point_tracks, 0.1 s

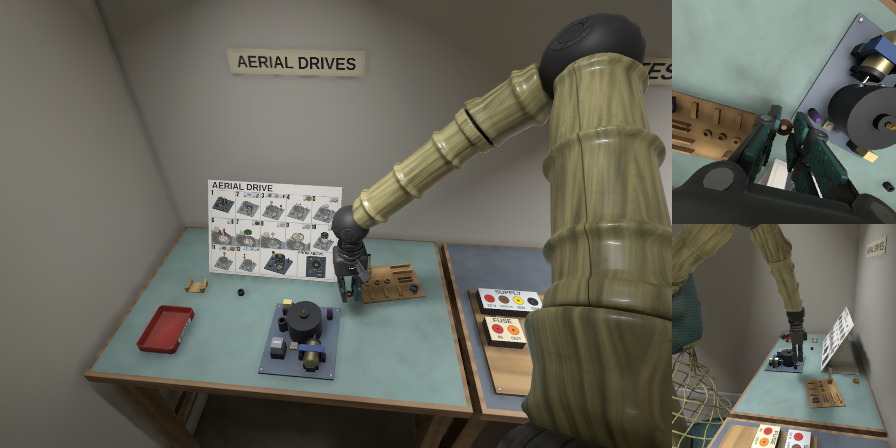R 36 179 891, 1 77 63, -99 9 -10, 18. Base. Head -28 39. Camera 1633, 0 -77 -64
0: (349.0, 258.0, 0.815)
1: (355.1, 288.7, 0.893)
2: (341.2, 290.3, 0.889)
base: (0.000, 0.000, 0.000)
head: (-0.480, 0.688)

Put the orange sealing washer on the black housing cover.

0: (329.4, 260.3, 0.789)
1: (336.3, 292.0, 0.866)
2: (323.7, 293.5, 0.862)
